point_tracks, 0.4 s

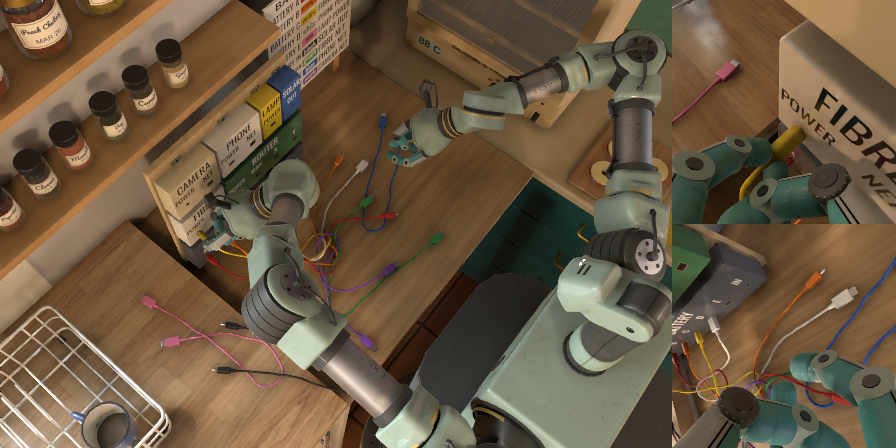R 116 -160 1365, -64 20 74, 73 46 51, 21, tips 0 28 102, 12 7 147, -12 7 147. L -249 21 1286, -74 37 56, -45 -89 0, 24, tips 0 -28 102, 8 -14 146, -10 -12 147. Base. Camera 1333, 2 -45 -89
0: (434.5, 128.4, 1.277)
1: (384.1, 140.7, 1.355)
2: (397.5, 151.0, 1.376)
3: (0.000, 0.028, 0.102)
4: (0.012, 0.007, 0.147)
5: (-0.012, 0.007, 0.147)
10: (248.8, 210.5, 1.219)
11: (202.8, 223.8, 1.286)
12: (212.8, 243.7, 1.286)
13: (0.000, -0.028, 0.102)
14: (0.008, -0.014, 0.146)
15: (-0.010, -0.012, 0.147)
base: (0.000, 0.000, 0.000)

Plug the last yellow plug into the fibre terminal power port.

0: (433.5, 128.1, 1.278)
1: (383.3, 140.6, 1.356)
2: (396.6, 150.8, 1.377)
3: (0.000, 0.028, 0.100)
5: (-0.012, 0.006, 0.147)
10: (252.2, 217.1, 1.218)
11: (208.0, 234.6, 1.285)
12: (212.7, 244.1, 1.285)
13: (0.000, -0.028, 0.101)
14: (-0.006, -0.003, 0.138)
15: (0.003, 0.000, 0.139)
base: (0.001, 0.000, 0.000)
